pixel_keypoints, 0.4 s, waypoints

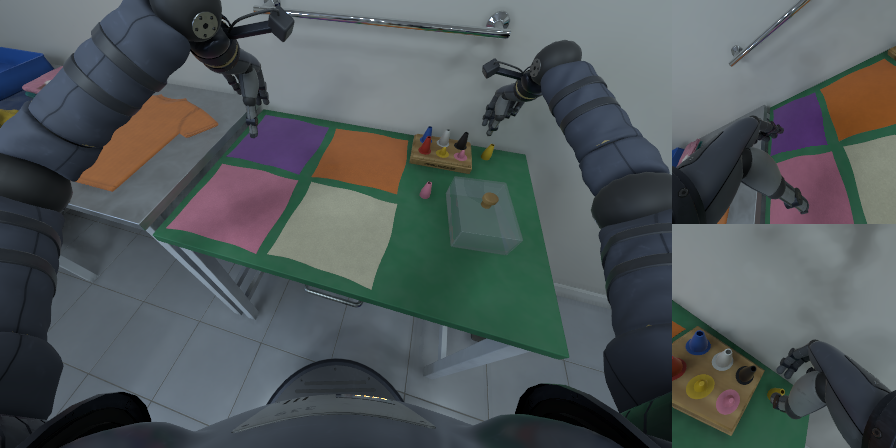R 424 -270 691, -1 59 80, 26 -78 57, 29, tips 14 25 125, 23 68 125, 6 69 125, -10 41 66, -21 39 60. L -156 -220 502, 0 59 81, 2 81 -59, 96, tips 15 12 123, 21 -106 124, 4 -106 125, -13 -107 122, -28 -104 102. Base. Head -1 54. Camera 1270, 0 -59 -81

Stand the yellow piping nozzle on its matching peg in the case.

R687297527661369524660355523t500500500i500500500m500499500r500500500l500500500 L403231502 B500500500
